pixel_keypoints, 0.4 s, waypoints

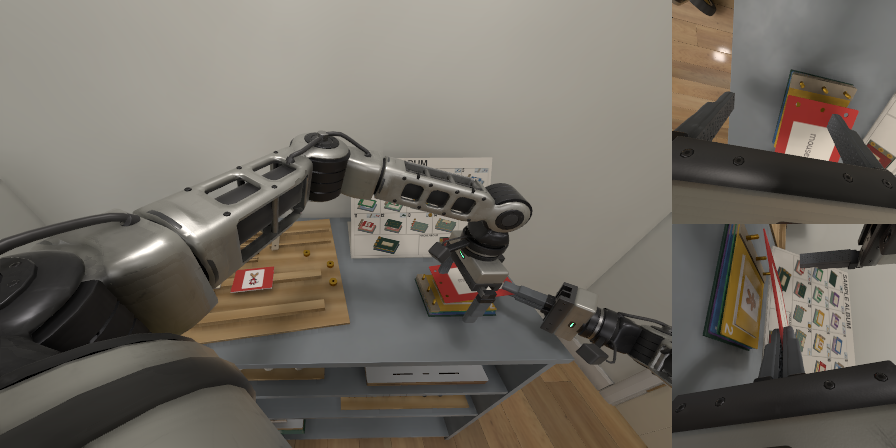R 391 146 507, -70 -30 64, -21 -78 -59, 1. L 254 141 474, -1 80 61, -2 -61 80, 110. Base. Camera 509, 0 -80 -60

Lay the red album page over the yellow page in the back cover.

R737640509663597502665591509 L638535504606563502632641501
